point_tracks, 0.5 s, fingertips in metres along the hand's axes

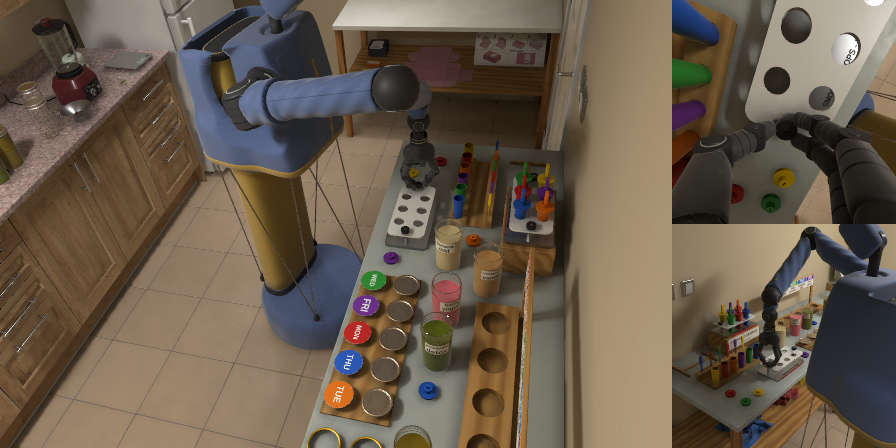R 301 -150 2047, 11 73 68, -99 9 6, 19, tips 0 -21 176, 15 20 178, -15 20 178. Base. Camera 1397, -11 -73 -68
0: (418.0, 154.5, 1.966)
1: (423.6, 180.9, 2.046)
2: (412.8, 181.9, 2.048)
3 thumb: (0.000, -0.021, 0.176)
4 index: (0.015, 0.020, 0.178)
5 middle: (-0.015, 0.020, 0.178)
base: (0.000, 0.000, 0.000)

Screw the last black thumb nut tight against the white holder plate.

0: (417.9, 155.0, 1.964)
1: (420.3, 183.5, 2.038)
2: (415.9, 180.3, 2.053)
3 thumb: (0.000, -0.011, 0.172)
4 index: (0.015, 0.013, 0.175)
5 middle: (-0.015, 0.013, 0.175)
